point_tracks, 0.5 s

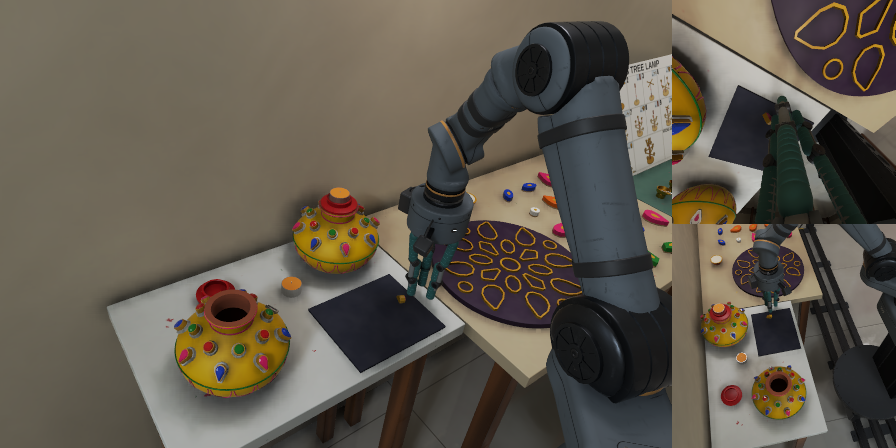R 159 116 930, -7 80 60, 95 -13 29, 25. Base. Camera 1426, 7 -80 -59
0: (433.0, 234.4, 0.859)
1: (409.9, 287.6, 0.924)
2: (431.9, 283.5, 0.937)
base: (0.000, 0.000, 0.000)

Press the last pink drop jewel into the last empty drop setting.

0: (432.5, 241.0, 0.867)
1: (408.4, 293.5, 0.931)
2: (432.6, 288.9, 0.945)
